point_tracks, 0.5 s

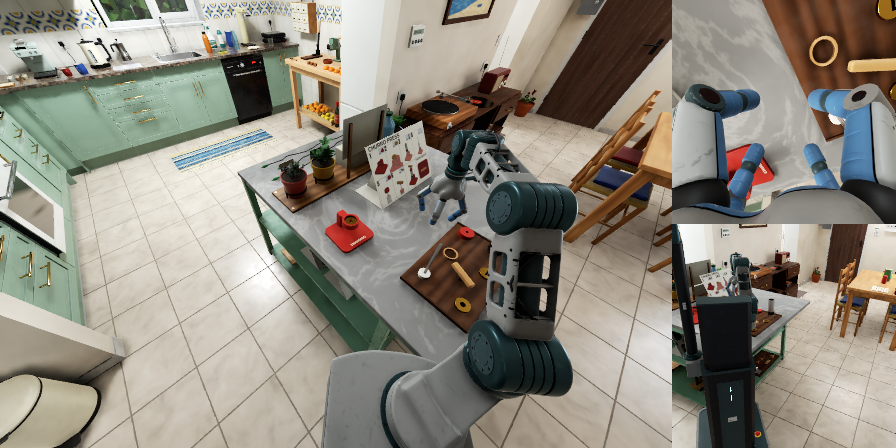R 362 -43 803, 0 68 74, -51 63 -58, 80, tips 0 -49 157, 49 0 157, 0 49 157, -49 0 158. Base. Camera 752, 0 -68 -74
0: (448.5, 184.2, 0.714)
1: (439.2, 203.0, 0.832)
2: (432.4, 219.8, 0.774)
3: (0.000, -0.049, 0.157)
4: (0.049, 0.000, 0.157)
5: (0.000, 0.049, 0.157)
6: (-0.049, 0.000, 0.158)
base: (0.000, 0.000, 0.000)

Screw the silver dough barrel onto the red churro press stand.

0: (491.6, 187.3, 0.698)
1: (480.9, 208.1, 0.808)
2: (466.9, 221.2, 0.764)
4: (0.050, 0.000, 0.157)
5: (0.000, 0.050, 0.157)
6: (-0.050, 0.000, 0.158)
